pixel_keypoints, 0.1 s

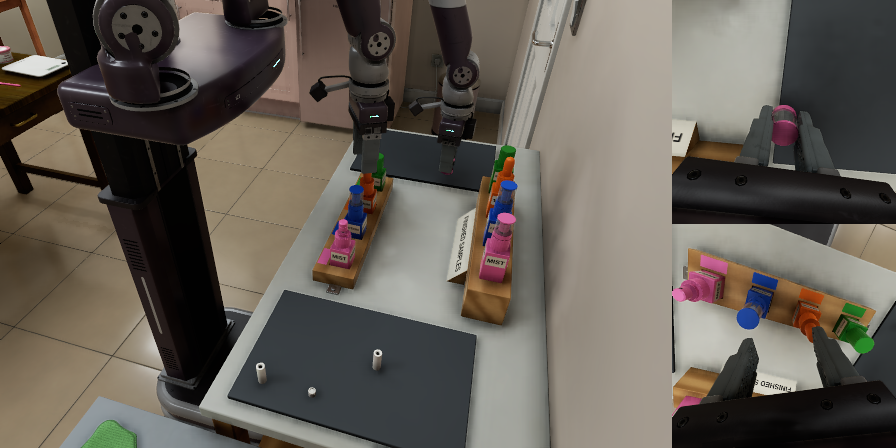R 55 -128 925, -1 78 62, -19 -61 77, 60. L 259 -142 1129, 0 78 62, 36 -58 73, 27. Base. Camera 646, 1 -78 -62

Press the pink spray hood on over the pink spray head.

R523327441525438443515403447 L609327452603396453599408458 B500500500
